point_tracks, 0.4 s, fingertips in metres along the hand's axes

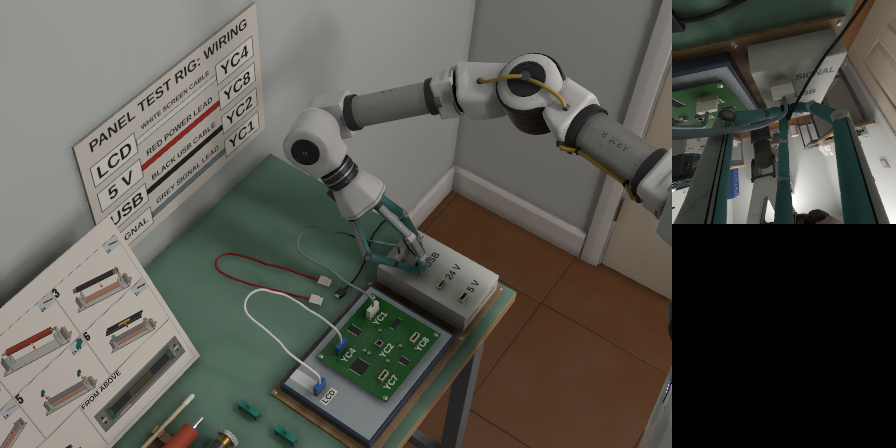R 142 70 1692, 63 70 34, 78 -60 -18, 8, tips 0 -9 199, 16 6 201, -4 2 199. Base. Camera 1437, 0 -63 -78
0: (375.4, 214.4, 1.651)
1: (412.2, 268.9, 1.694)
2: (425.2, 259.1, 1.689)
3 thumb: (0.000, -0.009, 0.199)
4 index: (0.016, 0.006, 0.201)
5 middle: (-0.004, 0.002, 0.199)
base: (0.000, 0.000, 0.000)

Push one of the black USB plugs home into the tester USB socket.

0: (374.1, 213.6, 1.652)
1: (412.8, 266.8, 1.695)
2: (422.1, 259.8, 1.691)
3 thumb: (0.000, -0.003, 0.197)
4 index: (0.009, -0.001, 0.198)
5 middle: (-0.001, -0.003, 0.198)
